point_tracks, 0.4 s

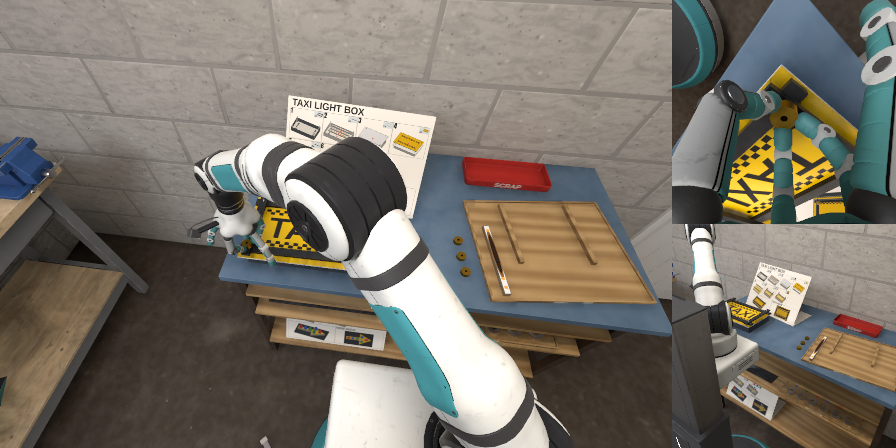R -233 48 848, 1 60 80, 35 -75 56, 20, tips 0 -18 145, 89 -29 145, 10 15 145, -12 15 145, -89 -29 145. Base. Head 8 53. Camera 796, 0 -60 -80
0: (233.8, 212.7, 0.752)
1: (241.5, 247.7, 0.837)
2: (249.3, 235.6, 0.859)
3: (0.000, -0.018, 0.145)
4: (0.089, -0.029, 0.145)
5: (0.010, 0.015, 0.145)
6: (-0.012, 0.015, 0.145)
7: (-0.089, -0.029, 0.145)
base: (0.000, 0.000, 0.000)
head: (0.140, 0.926)

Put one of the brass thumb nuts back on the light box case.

0: (233.7, 213.8, 0.753)
1: (240.3, 243.9, 0.846)
2: (250.1, 240.9, 0.852)
3: (0.000, -0.006, 0.139)
4: (0.089, -0.029, 0.146)
5: (0.004, 0.006, 0.139)
6: (-0.004, 0.006, 0.140)
head: (0.138, 0.926)
